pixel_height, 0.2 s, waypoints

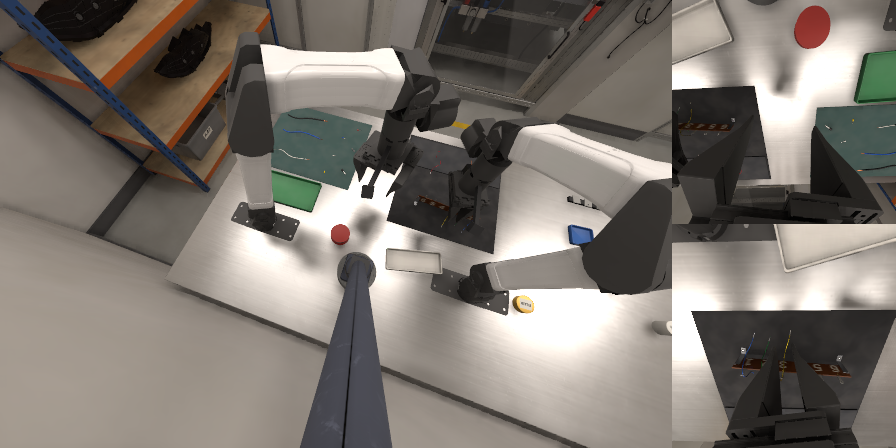R 319 559 232, 0 100 -8, -99 1 14, 20. L 94 481 289, 2 100 1, -83 1 56, 75. Camera 617, 0 93 36, 100 0 0

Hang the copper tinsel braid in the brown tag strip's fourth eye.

R460207076502512500500 L373184136
